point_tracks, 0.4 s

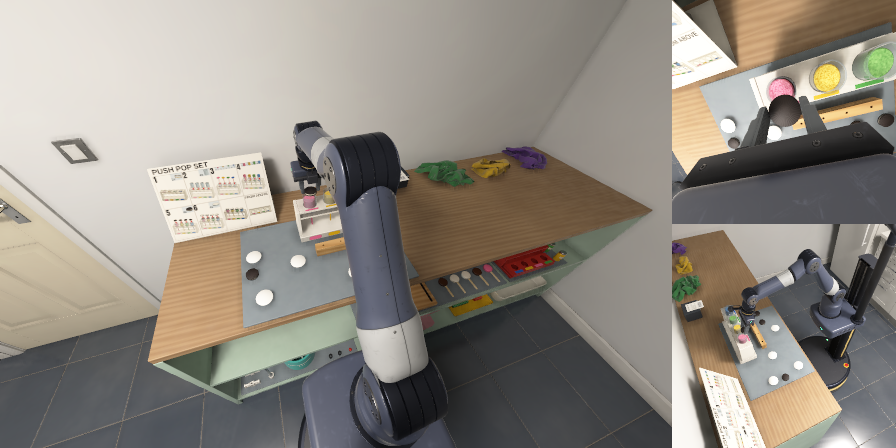R -91 -125 813, -8 49 87, 95 -21 21, 44. Base. Head -17 46. Camera 743, 0 -70 -72
0: (308.5, 162.8, 0.709)
1: (300.2, 189.0, 0.807)
2: (318.0, 185.7, 0.820)
base: (0.000, 0.000, 0.000)
head: (-0.289, 0.797)

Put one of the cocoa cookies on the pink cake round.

0: (306.9, 165.2, 0.739)
1: (299.3, 189.9, 0.837)
2: (315.9, 186.9, 0.850)
